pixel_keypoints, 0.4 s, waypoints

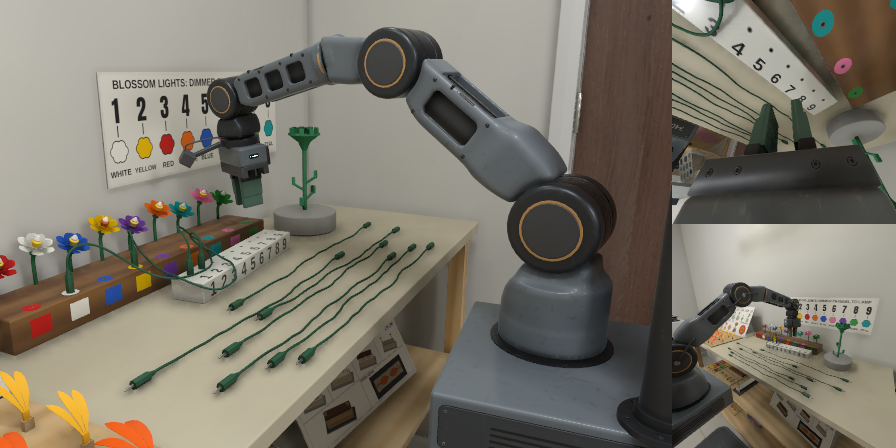R -163 -48 1102, 10 94 32, -56 -21 80, 20. Base. Camera 366, 0 -97 -25

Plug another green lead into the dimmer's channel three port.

R441392563471465591458461584
